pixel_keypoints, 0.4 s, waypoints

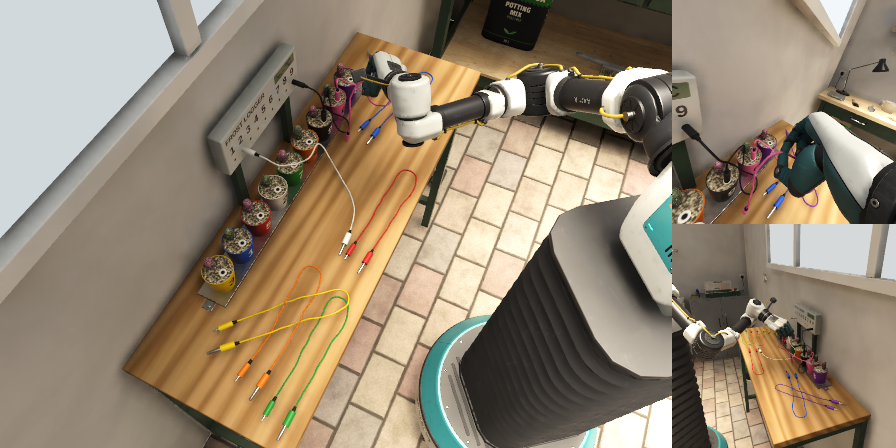R 66 -320 1187, -39 15 91, 13 -97 22, 0, tips 19 38 106, 19 50 108, 6 45 63, -10 43 56, -22 42 51. Base. Camera 1064, -1 -51 -86

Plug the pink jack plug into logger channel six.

R555269482529310483530298484t501512493i503488492m500500500r500500500l500500500 B500500500
